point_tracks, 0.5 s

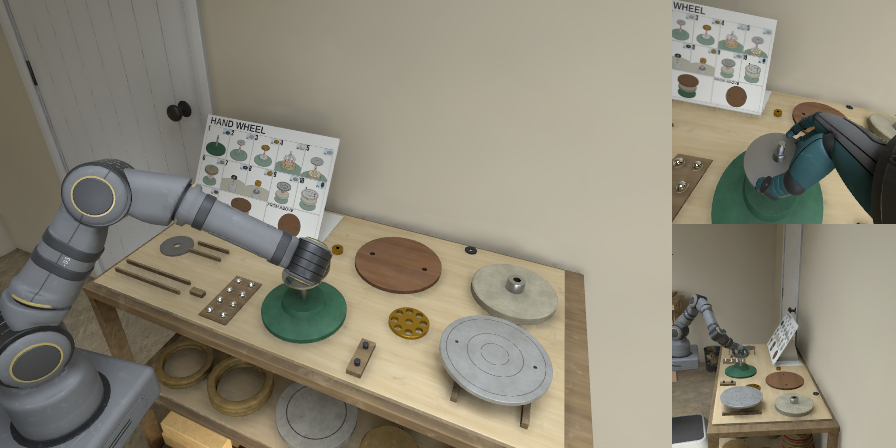R -71 100 892, -46 50 74, 64 -40 66, 45, tips 14 3 104, 12 83 102, 5 38 53. Base. Camera 701, 2 -84 -55
0: (326.5, 244.7, 0.803)
1: (290.1, 278.6, 0.870)
2: (311.6, 263.8, 0.913)
3: (0.014, 0.003, 0.104)
4: (0.012, 0.083, 0.102)
5: (0.005, 0.038, 0.053)
base: (0.000, 0.000, 0.000)

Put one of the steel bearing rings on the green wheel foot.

0: (326.2, 265.2, 0.830)
1: (293.4, 294.7, 0.902)
2: (309.4, 283.1, 0.935)
3: (0.013, 0.013, 0.102)
4: (0.013, 0.061, 0.103)
